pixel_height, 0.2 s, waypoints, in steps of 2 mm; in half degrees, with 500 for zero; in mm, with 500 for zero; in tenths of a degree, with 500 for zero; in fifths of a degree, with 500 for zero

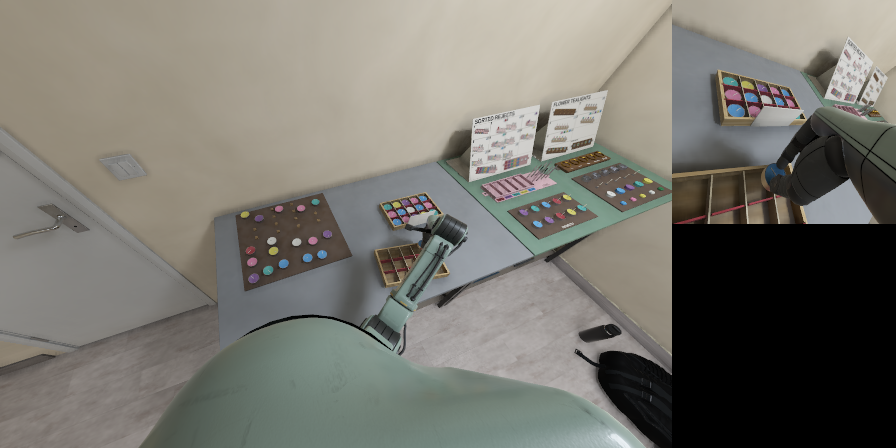R 338 710 475, 0 100 1, 45 -1 89, 5, tips 19 38 149, 21 69 151, 8 54 76, -13 52 68. Base. Head -20 52. Camera 1635, 0 79 62, 100 0 0

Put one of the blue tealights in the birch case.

R432240461500501499495t501513497i502489496m500500500r500500500 B500500499 E500500
